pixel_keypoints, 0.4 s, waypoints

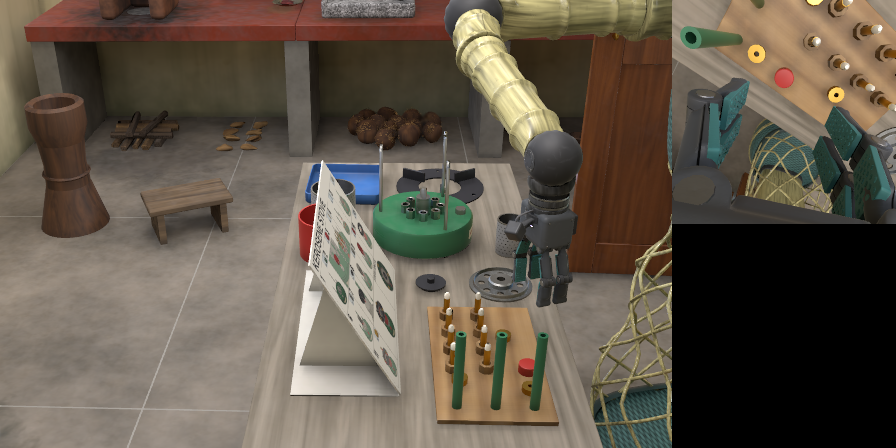R 343 101 1405, 2 88 47, -29 -45 85, 70. Camera 943, -2 -88 -47

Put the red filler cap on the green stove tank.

R706560532714669531685629528
